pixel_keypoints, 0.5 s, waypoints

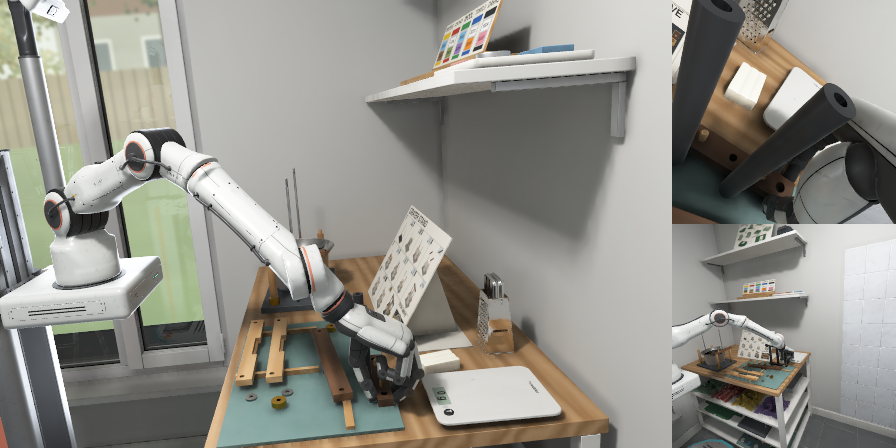R 96 318 966, 7 97 22, 100 -9 4, 24, tips 21 40 177, 34 85 178, 9 86 177, -14 57 86, -30 57 78. Base. Camera 554, -8 -97 -21

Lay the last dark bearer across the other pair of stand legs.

R545649497541738498556735497t504538486i496481493m499484493r499502495l499502495 B500500500
